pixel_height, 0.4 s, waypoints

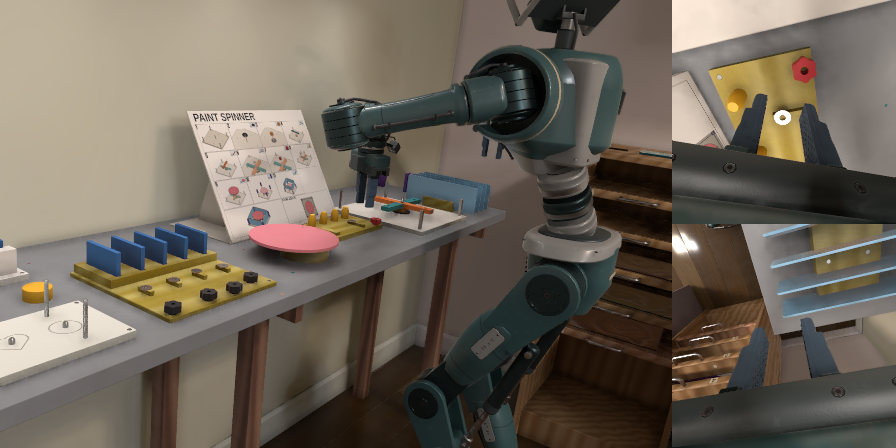R 487 209 1798, 0 100 0, -82 0 57, 33. L 105 319 1469, 0 100 0, 50 0 -87, 33. Base. Camera 389, 3 25 97, 99 -10 0

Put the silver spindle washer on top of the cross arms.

R491153179 L354201069500480500500 B500500500
